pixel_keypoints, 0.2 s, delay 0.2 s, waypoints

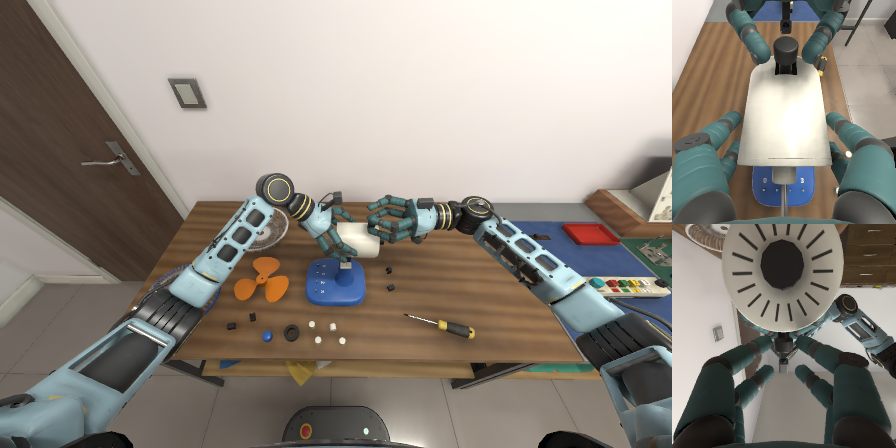R 88 -12 522, -100 3 7, -2 73 -68, 24, tips 19 -20 131, 19 20 131, -19 20 131, -19 -19 131. L 28 37 578, 70 49 51, -2 73 -68, 87, tips 19 51 131, 19 -52 131, -19 -53 132, -19 53 132. Base. Head 0 47. Camera 681, 0 -68 -73

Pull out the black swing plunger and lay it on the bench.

R589487501536483493538498508t500504500i500492500m500492500r500509500 L475484499510540514509501488t500480499i500528498m500528498r500472498 B499499500
